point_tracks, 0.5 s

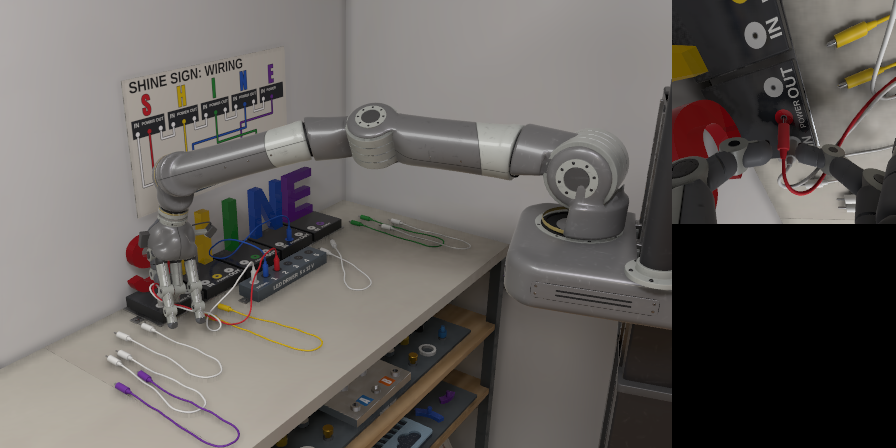R -367 144 1564, -20 87 45, 52 49 -70, 23, tips 0 -24 158, 30 124 158, 0 22 160, -30 125 156. Base. Camera 804, -1 -92 -40
0: (168.8, 242.2, 1.509)
1: (159.6, 284.8, 1.579)
2: (166.8, 295.8, 1.549)
3: (0.000, -0.024, 0.158)
4: (0.030, 0.124, 0.158)
5: (0.000, 0.022, 0.160)
6: (-0.030, 0.125, 0.156)
base: (0.000, 0.000, 0.000)

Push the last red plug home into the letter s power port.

0: (168.8, 242.1, 1.510)
1: (160.6, 286.3, 1.574)
2: (165.8, 294.2, 1.553)
3: (0.000, -0.018, 0.158)
5: (0.000, 0.019, 0.160)
6: (-0.030, 0.126, 0.156)
